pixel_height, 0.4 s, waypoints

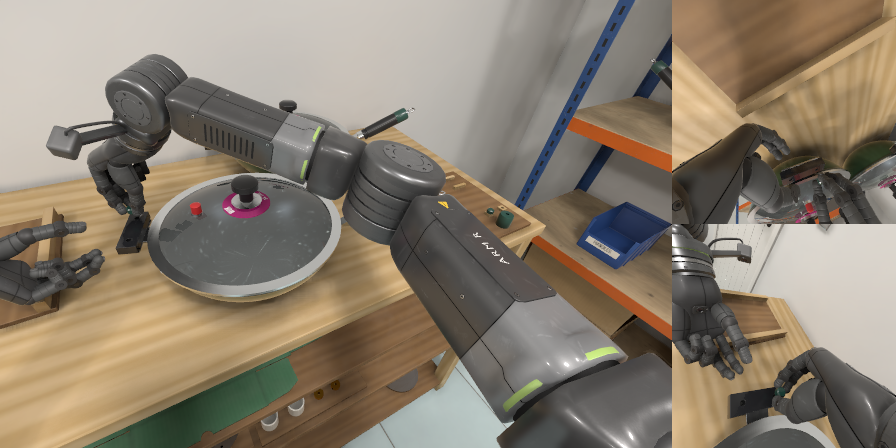R -307 340 428, 0 100 0, -90 0 43, 9, tips 16 35 125, 24 59 125, 6 60 126, -10 41 60, -22 40 54. L -353 364 361, 76 0 65, 0 -100 0, 44, tips 15 -17 124, 24 -76 126, 6 -77 126, -10 -41 66, -22 -39 60. Base. Head -30 33. Camera 461, 4 64 77, 100 -7 0

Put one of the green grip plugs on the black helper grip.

R133207117500500500491t501505499i499497499m500498499r500500500l500500500 L083243097500500500501t499499500i500500500m500499499r500500500l500500500 B500500500
